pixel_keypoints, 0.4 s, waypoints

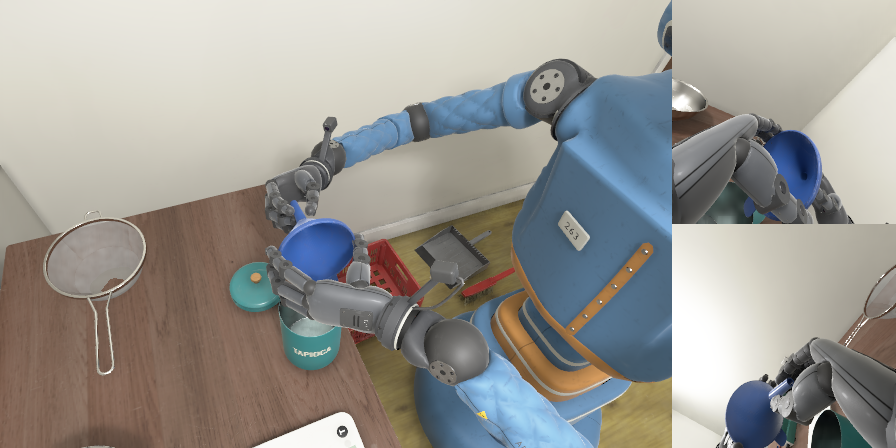R -59 -21 652, 29 54 -79, -96 20 -22, 14, tips 17 29 123, 25 62 125, 6 58 124, -13 53 120. L -26 37 576, -31 -59 75, 95 -20 24, 96, tips 17 14 121, 29 -108 122, 6 -105 125, -17 -101 121. Camera 1491, 4 -65 -76

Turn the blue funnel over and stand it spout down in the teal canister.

R441407553475446566432458555t500481500i502519499m500529498r498523501 L505626447519541482441560485t499488503i499508503m500509501r500500500
